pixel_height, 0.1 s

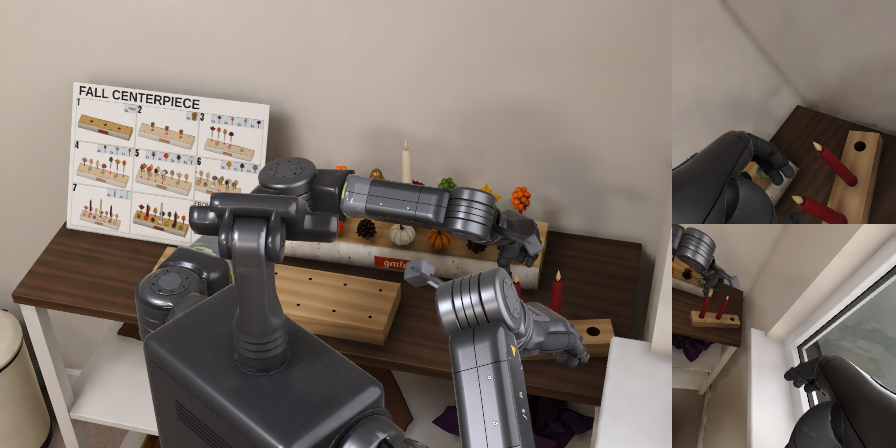R 163 987 907, 0 100 0, 72 0 69, 96, tips 15 -12 123, 21 106 124, 4 106 125, -13 107 122, -28 104 102. L 229 1253 1392, 5 100 7, -65 8 -76, 35, tips 15 -22 124, 24 -72 126, 7 -72 125, -10 -40 66, -21 -39 59. Base. Camera 1446, -4 63 77, 100 6 0

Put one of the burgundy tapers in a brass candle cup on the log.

R521374459500500500500t500500500i500500500r500500500 L515271185500499500493t500495500i500506500m500505500l499500499 B500500500
